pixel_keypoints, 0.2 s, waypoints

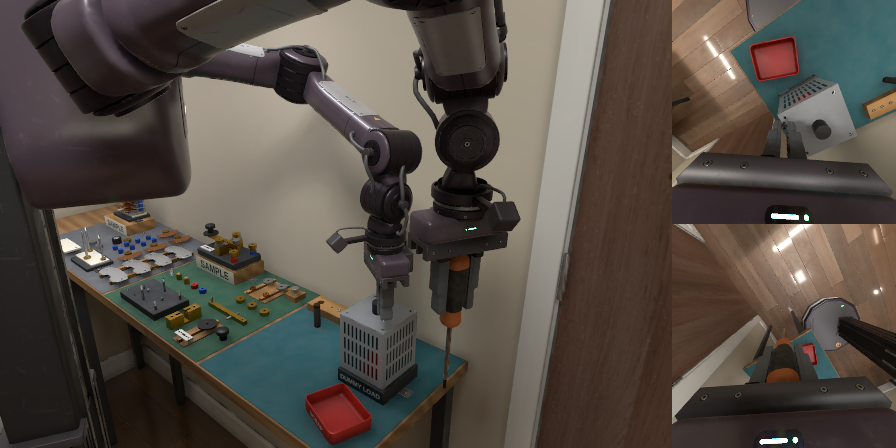R 148 97 622, 1 93 36, -94 13 -31, 29. L 86 153 866, 2 93 36, -22 -35 91, 8. Base. Camera 647, -1 -93 -36

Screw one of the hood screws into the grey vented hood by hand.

R621478502621609495607613509 L547546506545632502549641510 B500500500
